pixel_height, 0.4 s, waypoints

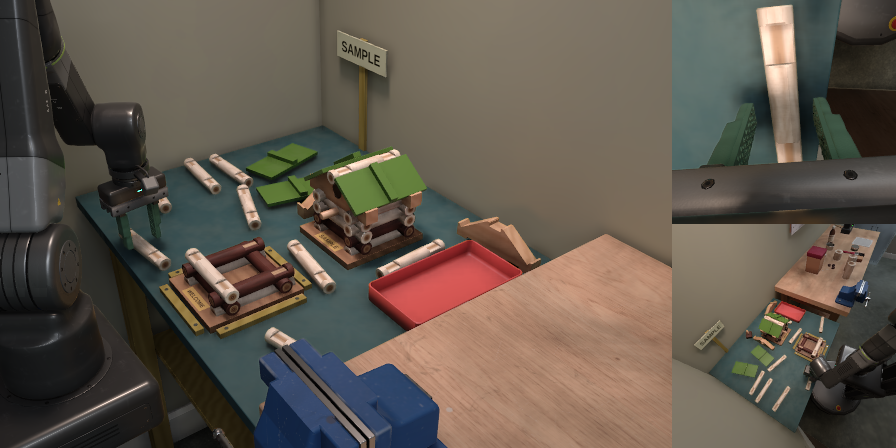R -368 705 1107, 0 100 0, -74 0 -67, 47. Base. Camera 743, -1 52 85, 100 1 0

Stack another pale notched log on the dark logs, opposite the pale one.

R143245016 B500500500
